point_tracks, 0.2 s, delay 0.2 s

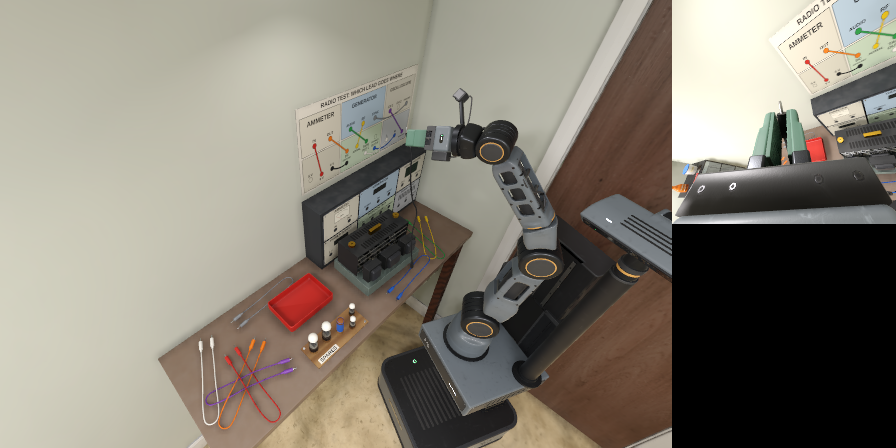R 189 -209 796, -80 -20 57, 60 -14 79, 11. Base. Camera 1039, 1 -73 -68
0: (462.6, 139.9, 0.727)
1: (409.8, 136.8, 0.784)
2: (415.0, 137.7, 0.808)
base: (0.000, 0.000, 0.000)

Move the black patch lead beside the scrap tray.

0: (442.2, 139.1, 0.709)
1: (388.2, 134.0, 0.752)
2: (390.9, 134.8, 0.769)
